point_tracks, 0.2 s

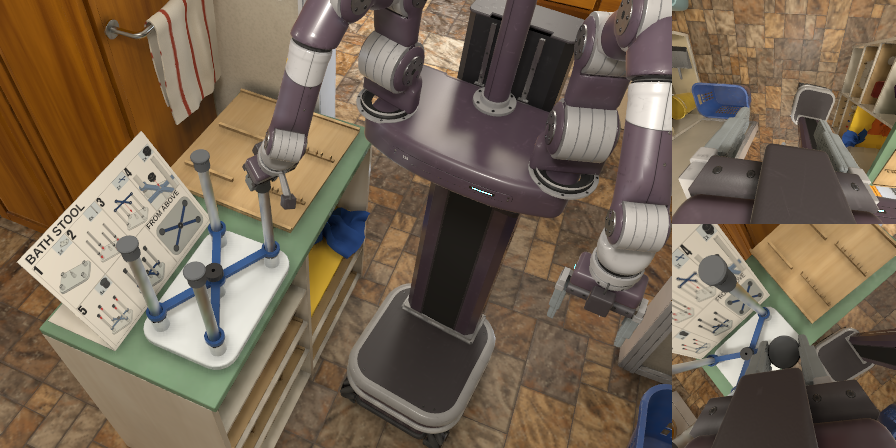R -157 -95 1267, -31 22 93, 83 -42 37, 40. L 395 153 947, 1 68 74, -86 -37 36, 94. Base. Camera 2051, 1 -63 -78
0: (272.5, 159.9, 1.155)
1: (247.9, 183.5, 1.255)
2: (272.9, 172.2, 1.278)
10: (610.6, 273.4, 0.859)
11: (550.4, 304.9, 0.968)
12: (623.2, 336.2, 0.927)
base: (0.000, 0.000, 0.000)

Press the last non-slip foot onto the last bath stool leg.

0: (272.0, 159.8, 1.155)
1: (244.6, 184.6, 1.253)
2: (276.4, 170.3, 1.281)
10: (610.7, 273.2, 0.859)
11: (550.4, 304.8, 0.968)
12: (623.2, 336.1, 0.927)
